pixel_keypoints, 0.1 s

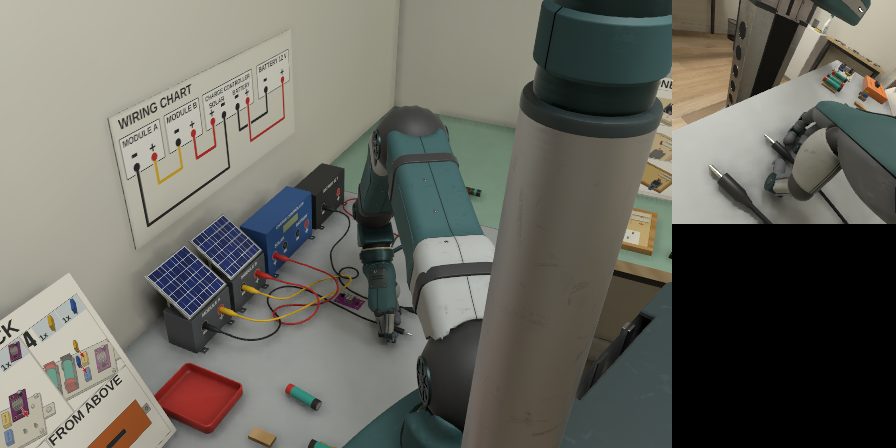R 114 206 1180, 26 84 47, -22 53 -82, 14, tips 17 27 107, 18 67 108, 7 44 74. Base. Camera 811, 0 -84 -54

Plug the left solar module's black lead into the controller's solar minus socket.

R544585500559653498557667502t500505500i500495500m500500499 B500500500
